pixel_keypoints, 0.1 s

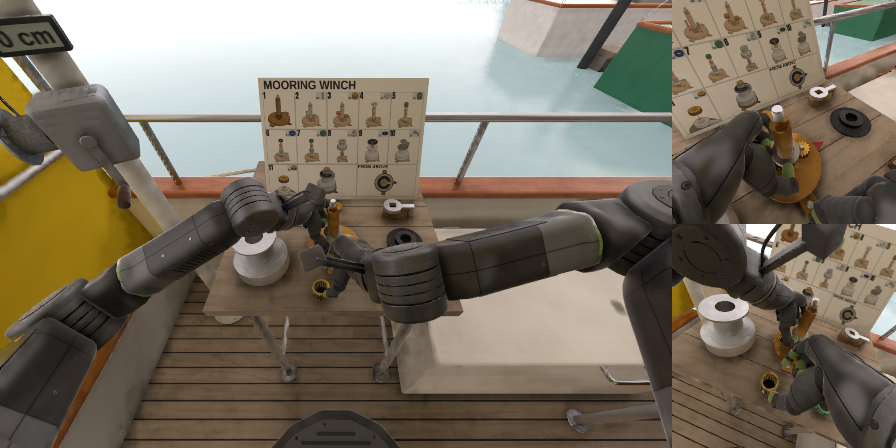R -13 100 463, -39 62 68, -1 -74 67, 29, tips 15 17 124, 15 77 126, 6 44 74, -10 40 66, -21 39 60. L -6 23 557, 49 65 58, -17 72 -67, 23, tips 17 -21 107, 16 -73 108, 6 -45 62, -10 -42 56, -22 -42 51. Base. Head 0 38. Camera 470, 0 -68 -74

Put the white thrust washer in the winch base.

R521523500t500500500m499500500r500500500l500500500 L466462512496524520497510502t501486495i502515494m500500500r500500500l501501501 B500500500 E501500
